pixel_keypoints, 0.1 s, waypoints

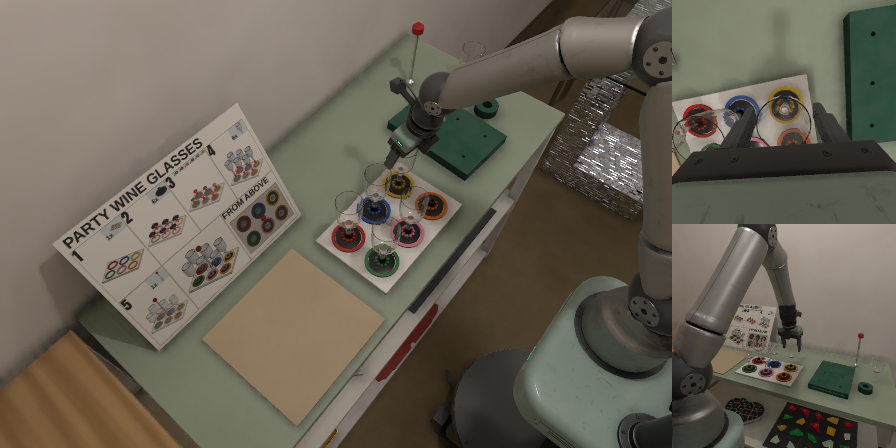R 146 -155 1091, -18 34 92, 73 -58 36, 72. Camera 976, -1 -53 -85

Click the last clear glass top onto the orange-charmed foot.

R590315455556379459585346460
